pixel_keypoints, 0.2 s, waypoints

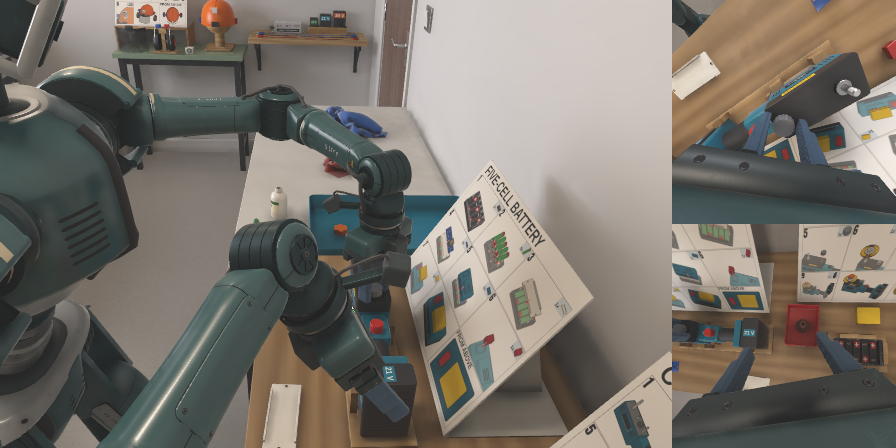R 46 165 573, 48 66 58, 30 49 -81, 88. L 63 105 856, -4 86 52, 69 -35 63, 36. Base. Camera 1511, 4 -86 -51

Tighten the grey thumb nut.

R488631500 L543501500543580505531608495 B500500500
